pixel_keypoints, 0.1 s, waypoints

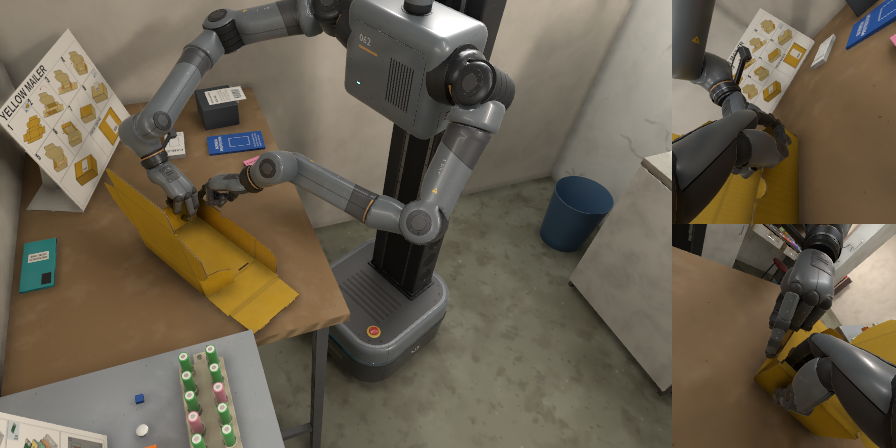R -383 -33 1257, -12 73 67, 81 46 -36, 13, tips 15 32 123, 25 61 124, 6 61 124, -14 43 56. L -290 -35 1249, -35 76 55, 89 45 -5, 0, tips 35 -77 94, 30 -110 121, 6 -40 64, -13 -38 59. Base. Camera 1743, 5 -69 -72

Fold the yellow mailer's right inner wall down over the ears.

R343423503345478501351483505t501505499i500499500m500500499r500500501 L394419499386481499379476498t501500500i500497498m500500500r500500500 B500500500
